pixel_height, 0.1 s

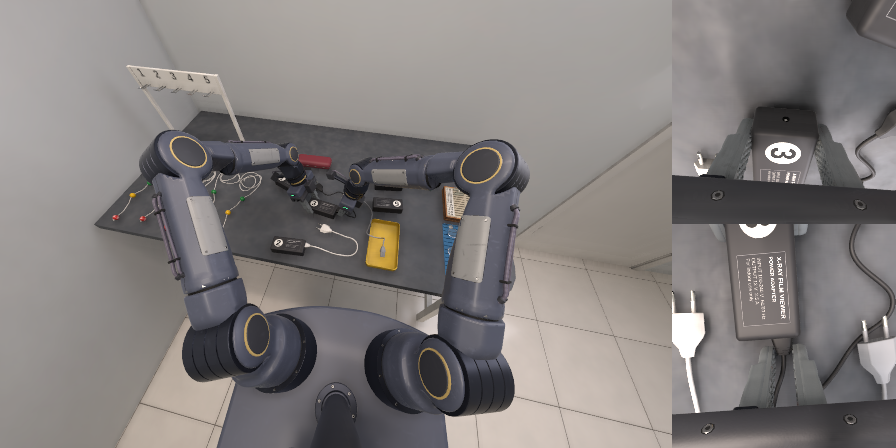R 23 665 485, -26 96 9, 35 0 94, 15. L -86 668 516, 32 94 -12, 36 0 93, 50. Camera 688, 0 84 54, 100 0 0

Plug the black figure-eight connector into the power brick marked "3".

R341210023500500500493 L312204020500500500490
